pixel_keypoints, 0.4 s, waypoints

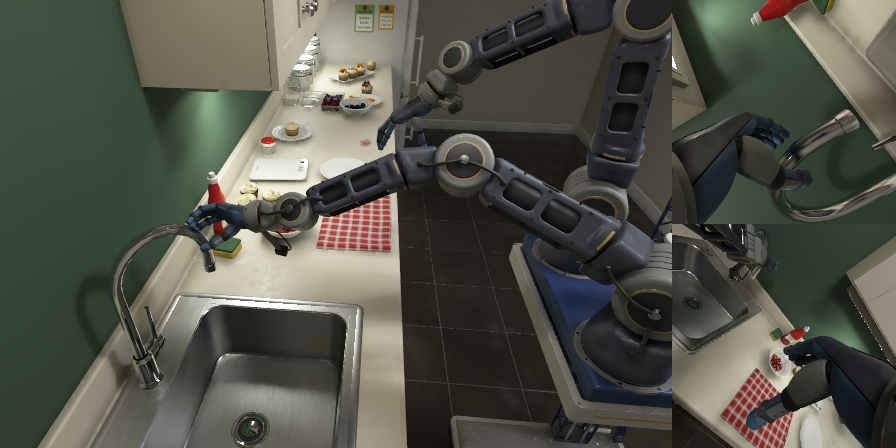R 156 -183 1008, 0 82 58, -100 -5 8, 81, tips 13 -10 103, 18 89 104, 3 90 105, -11 90 102. L -280 27 888, -82 55 -16, 51 57 -64, 51, tips 13 -7 105, 17 -71 106, 3 -72 106, -10 -72 102. Camera 1743, 0 -82 -58

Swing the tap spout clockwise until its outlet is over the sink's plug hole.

R570308500586384500544381500 L414471500368528509362508491t500487500i500513500m500515500r500515500
